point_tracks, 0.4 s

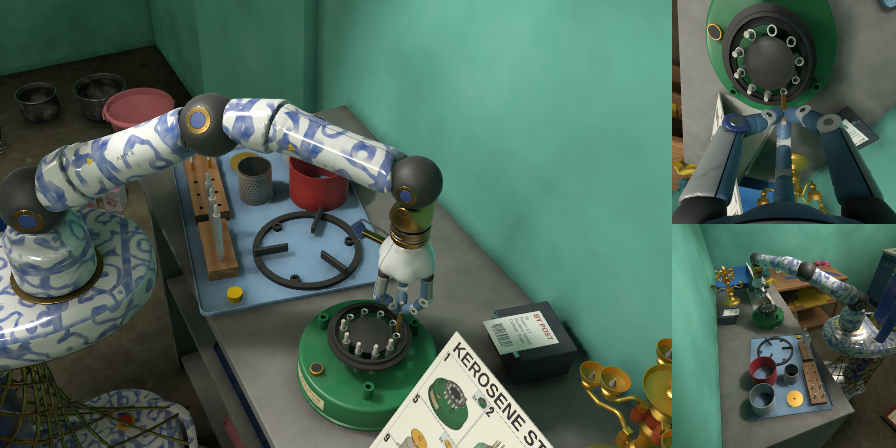R 107 131 1130, -2 75 66, 92 -26 31, 2, tips 0 -9 146, 8 4 146, -8 4 146. Base. Camera 1052, 4 -74 -68
0: (407.0, 249.8, 1.051)
1: (394.8, 305.2, 1.127)
2: (406.7, 301.3, 1.134)
3: (0.000, -0.009, 0.146)
4: (0.008, 0.004, 0.146)
5: (-0.008, 0.004, 0.146)
base: (0.000, 0.000, 0.000)

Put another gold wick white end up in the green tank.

0: (405.8, 257.0, 1.062)
1: (394.4, 311.3, 1.138)
2: (405.2, 307.7, 1.144)
3: (0.000, 0.002, 0.139)
4: (-0.007, -0.004, 0.136)
5: (0.006, -0.005, 0.137)
